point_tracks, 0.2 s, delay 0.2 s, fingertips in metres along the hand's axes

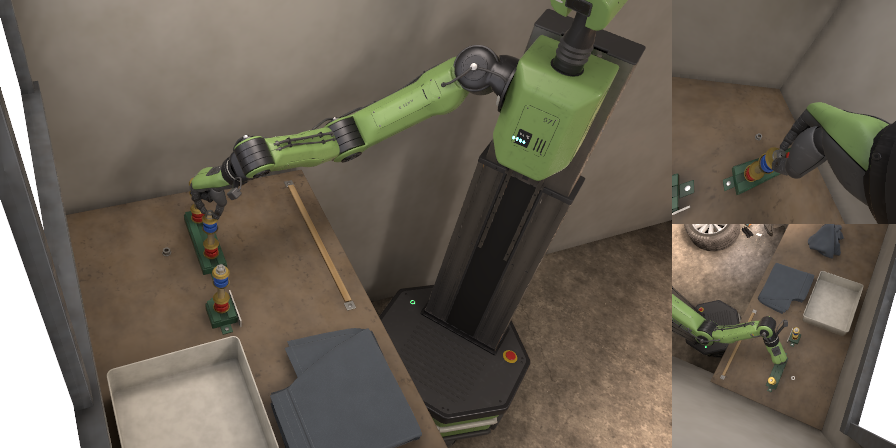R -284 -29 1531, -9 68 72, -91 -35 21, 9, tips 16 31 125, 15 63 126, 7 46 69, -10 42 62. Base. Camera 2109, 11 -68 -73
0: (206.5, 170.9, 1.444)
1: (214.5, 212.4, 1.528)
2: (203.4, 208.1, 1.534)
3 thumb: (0.016, 0.031, 0.125)
4 index: (0.015, 0.063, 0.126)
5 middle: (0.007, 0.046, 0.069)
6 ring: (-0.010, 0.042, 0.062)
base: (0.000, 0.000, 0.000)

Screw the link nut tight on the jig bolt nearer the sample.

0: (206.4, 170.9, 1.444)
1: (213.6, 212.1, 1.529)
2: (204.3, 208.4, 1.534)
3 thumb: (0.001, 0.035, 0.125)
4 index: (0.029, 0.059, 0.125)
5 middle: (0.007, 0.045, 0.069)
6 ring: (-0.010, 0.042, 0.061)
